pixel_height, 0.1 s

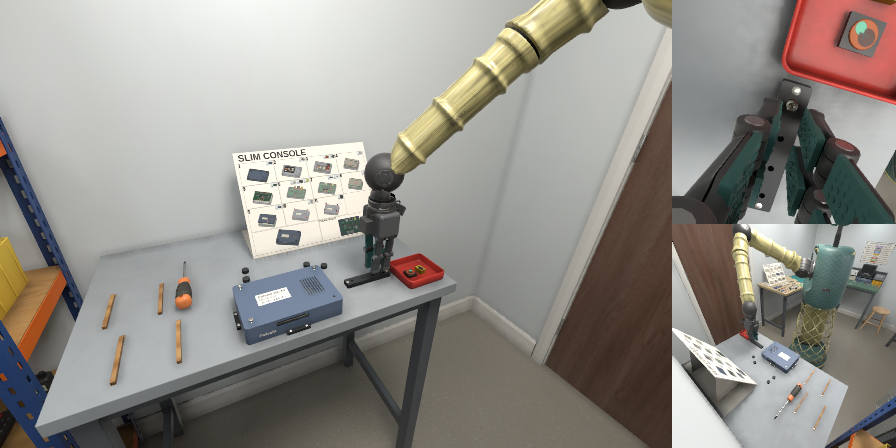R 108 426 650, 0 100 0, 43 0 -90, 16. Base. Camera 472, 0 44 90, 100 -1 0

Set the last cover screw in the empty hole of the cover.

R376263040 B500500500
